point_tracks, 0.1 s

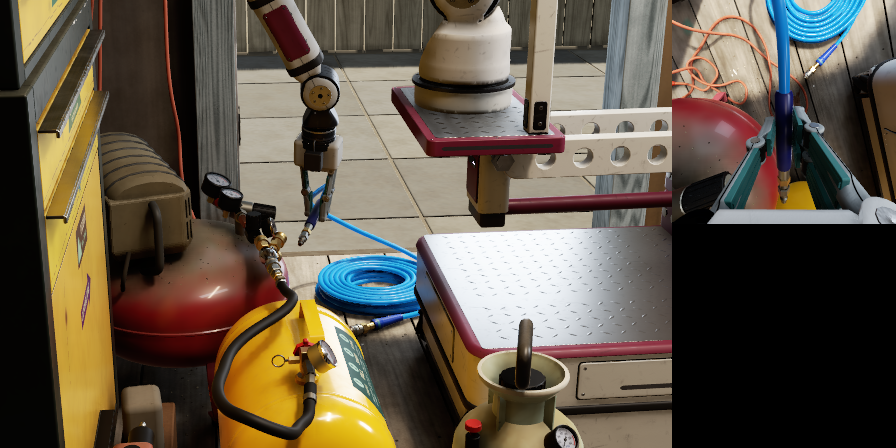R -37 -31 2142, -3 87 49, 97 14 -18, 18. Camera 1015, 0 -94 -34
0: (317.3, 149.9, 2.084)
1: (306.1, 205.2, 2.146)
2: (325.5, 208.0, 2.139)

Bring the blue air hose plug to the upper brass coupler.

0: (316.6, 133.6, 2.041)
1: (310.1, 189.8, 2.106)
2: (320.4, 191.5, 2.101)
